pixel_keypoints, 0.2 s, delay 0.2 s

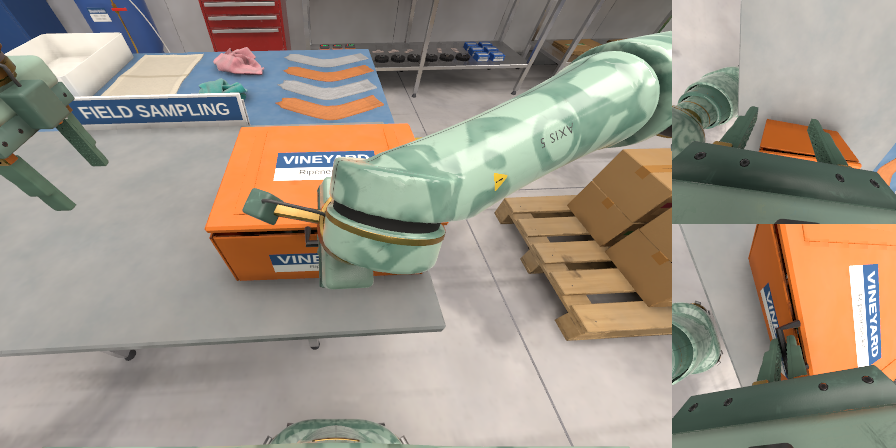R -15 28 374, -23 18 96, -4 -98 18, 10. L -328 -59 336, 1 61 79, -3 -79 61, 70. Base. Head 0 52. Camera 468, 0 -62 -78

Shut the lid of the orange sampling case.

R512514532490543524489523520 L144283500 B500500500
